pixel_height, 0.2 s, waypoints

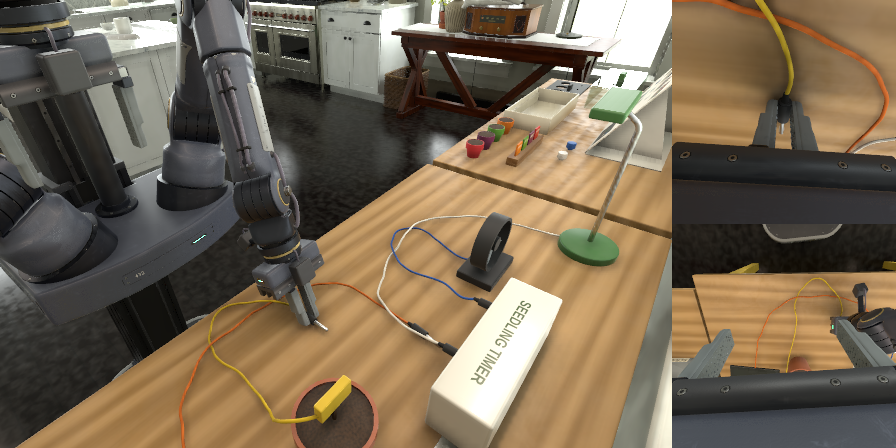R -291 180 408, 0 100 0, 60 0 80, 110. L -67 514 457, 26 94 -22, 65 0 76, 12. Base. Camera 529, -2 58 82, 100 3 0

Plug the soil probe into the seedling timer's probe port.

R087153349 L309309028500500500488 B500500500
